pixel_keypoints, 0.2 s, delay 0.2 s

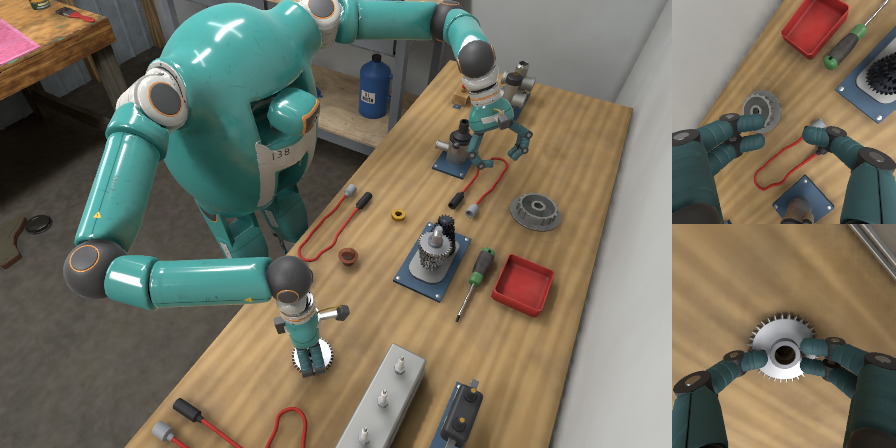R -45 247 865, 12 69 71, 19 69 -70, 31, tips 0 -25 129, 12 24 130, -12 23 131. L 367 -136 1002, 38 82 43, -92 35 15, 36, tips 0 27 130, 12 -26 130, -12 -27 131. Base. Camera 818, 0 -67 -74

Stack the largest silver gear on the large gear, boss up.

R465642504474676501477708506t500504500i500495500m500495500 L651333500651415501677399500t500501500i500500500m500500500 B500500500
